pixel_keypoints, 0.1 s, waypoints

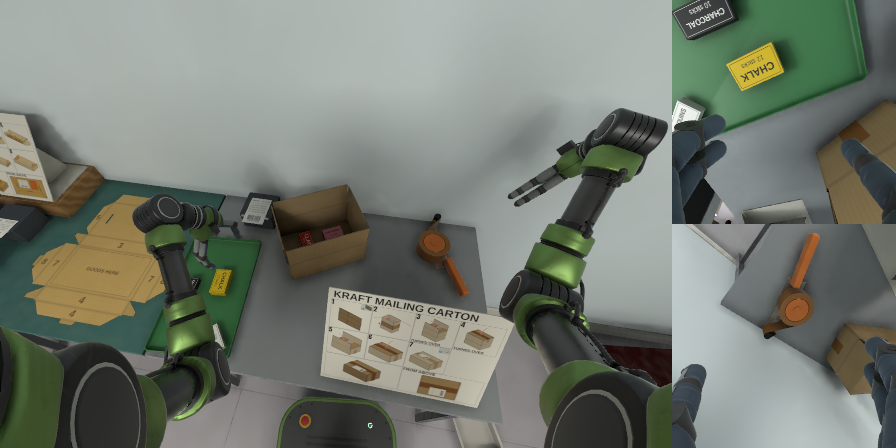R 496 -90 744, -36 43 83, -76 37 -52, 126, tips 0 -75 146, 12 74 147, -12 74 147. L -324 72 840, 10 63 77, 55 -68 48, 95, tips 0 57 145, 12 -56 147, -12 -56 147. Base. Camera 908, 0 -59 -81

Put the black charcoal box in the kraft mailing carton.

R741403501703433500679460500t500500500i500500500m500501500 L328547545357551552336606537t500500500i500499499m500499499 B500501500
